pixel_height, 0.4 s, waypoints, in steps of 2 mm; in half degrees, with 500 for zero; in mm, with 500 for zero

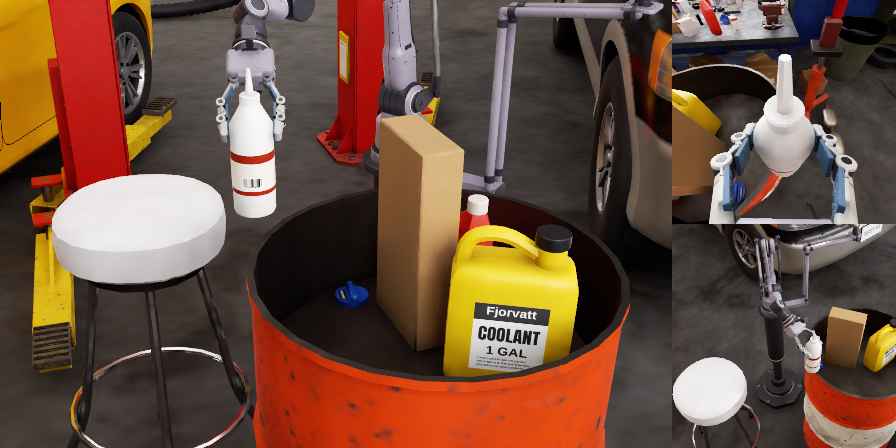R -137 508 1296, 4 59 -80, -100 1 -5, 69. Camera 1672, 0 46 89, 100 0 0

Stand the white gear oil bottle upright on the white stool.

R200109579500542501490
